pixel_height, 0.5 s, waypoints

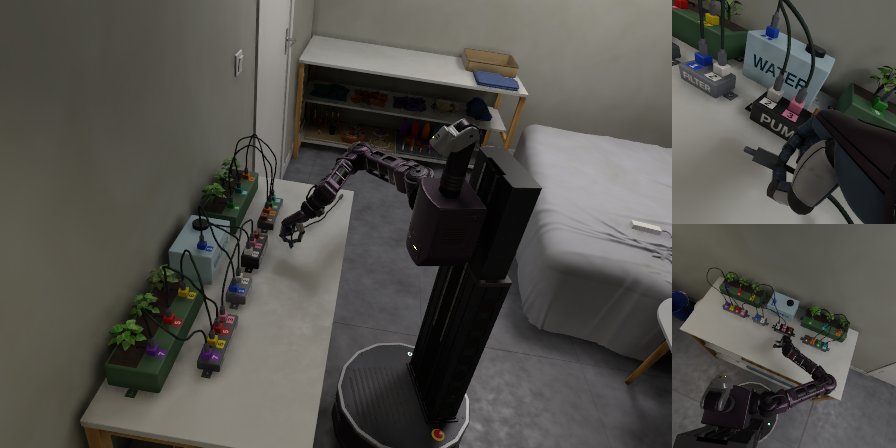R -35 1015 1333, -1 94 -35, -100 0 4, 0, tips 15 26 91, 16 41 92, 6 37 54, -8 34 49, -18 33 44. Base. Camera 1075, 7 57 82, 99 -12 0

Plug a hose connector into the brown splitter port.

R283229083529466504499t501509496i502491494m500501498r499502498l500502499 B500500500
